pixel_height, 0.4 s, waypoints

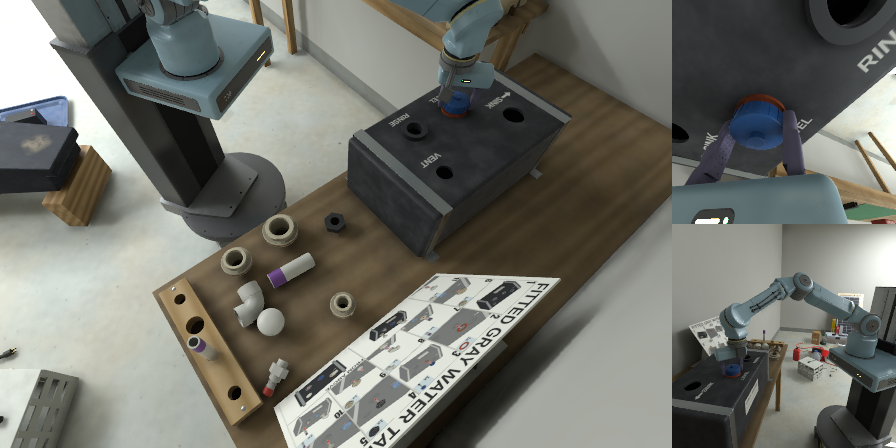R 236 538 637, 0 100 0, -99 0 14, 53. Camera 729, 0 86 51, 100 1 0

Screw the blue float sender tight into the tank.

R446094192500575500495
